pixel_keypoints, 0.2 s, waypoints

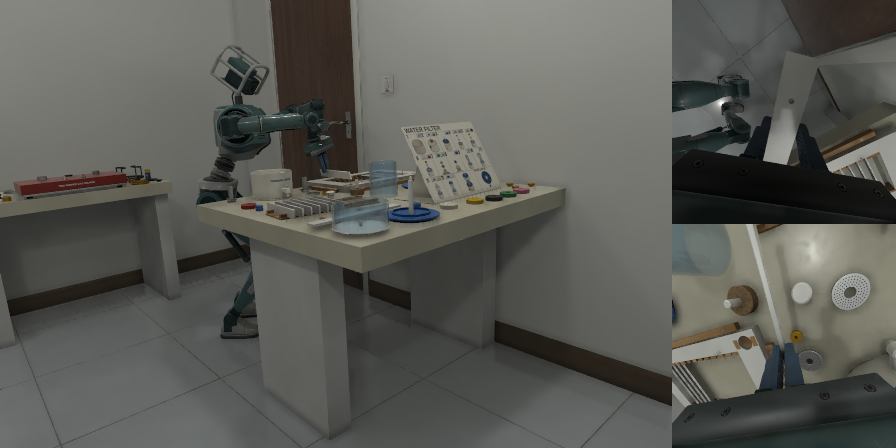R -43 -222 1907, 28 90 35, -78 42 -46, 5. L -88 -421 2515, 6 97 22, 99 -3 -13, 35. Base. Camera 1055, -6 -97 -22

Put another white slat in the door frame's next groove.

R480375528491413528488416531 L481347500485381501481382499 B500500500
